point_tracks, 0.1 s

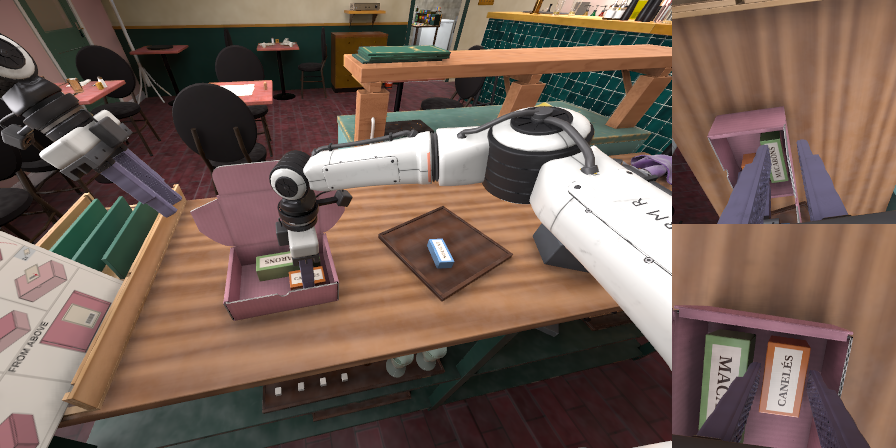R -65 116 565, 0 74 67, 21 66 -72, 51. L -322 -40 487, 42 62 67, -21 -65 73, 30. Base. Head -12 42. Camera 511, 0 -74 -67
0: (301.3, 237.1, 0.484)
1: (304.2, 262.5, 0.590)
2: (308.4, 288.1, 0.539)
10: (105.3, 152.5, 0.407)
11: (172.2, 195.2, 0.505)
12: (165.2, 210.3, 0.468)
base: (0.000, 0.000, 0.000)
head: (-0.211, 0.734)

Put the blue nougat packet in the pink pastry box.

0: (303.7, 217.4, 0.452)
1: (307.0, 247.8, 0.559)
2: (310.1, 273.8, 0.507)
10: (105.2, 152.5, 0.406)
11: (172.1, 195.2, 0.505)
12: (165.2, 210.3, 0.468)
